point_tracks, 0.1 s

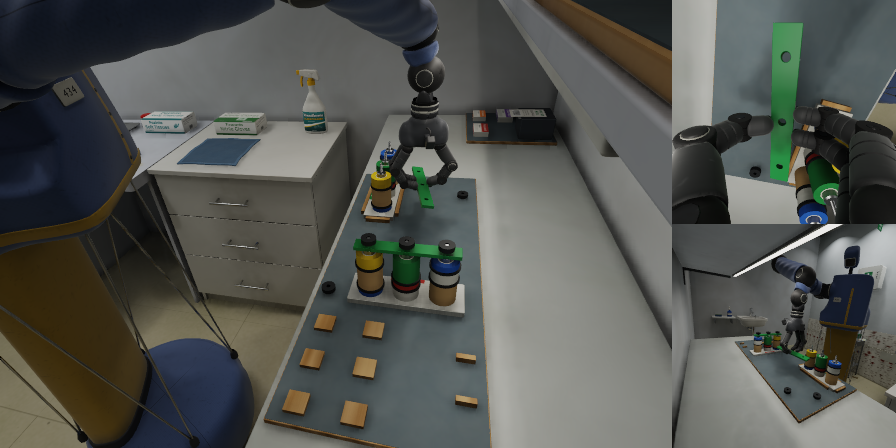R 211 -96 969, 8 83 55, -100 4 9, 21, tips 0 -24 159, 15 20 160, -15 20 160. Camera 600, -8 -82 -56
0: (422.3, 138.1, 0.903)
1: (428.7, 183.8, 0.967)
2: (411.8, 184.5, 0.970)
3: (0.000, -0.024, 0.159)
4: (0.015, 0.020, 0.160)
5: (-0.015, 0.020, 0.160)

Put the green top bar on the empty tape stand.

0: (409.9, 122.5, 0.923)
1: (414.0, 168.5, 0.988)
2: (403.3, 168.7, 0.992)
3: (0.000, -0.020, 0.157)
4: (0.015, 0.017, 0.159)
5: (-0.015, 0.017, 0.159)
